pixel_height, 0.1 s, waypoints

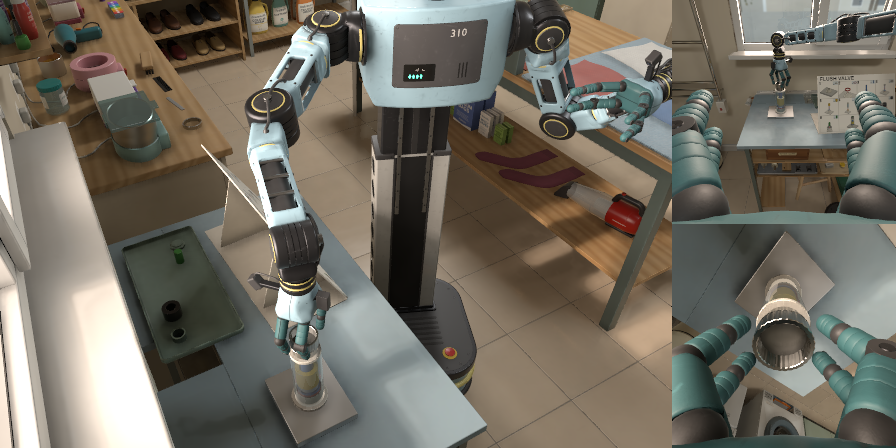R -83 807 648, 0 100 1, 34 -1 94, 53, tips 19 -34 131, 19 34 131, -19 34 131, -19 -34 131. L 491 566 976, -88 7 -46, -46 2 89, 112, tips 19 66 131, 19 -66 131, -19 -66 131, -19 66 131. Base. Camera 1015, -2 65 76, 100 3 0

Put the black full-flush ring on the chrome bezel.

R290321228500499500502t500499500i500500500m500502500r500499500 L600112450500500500500 B500500501
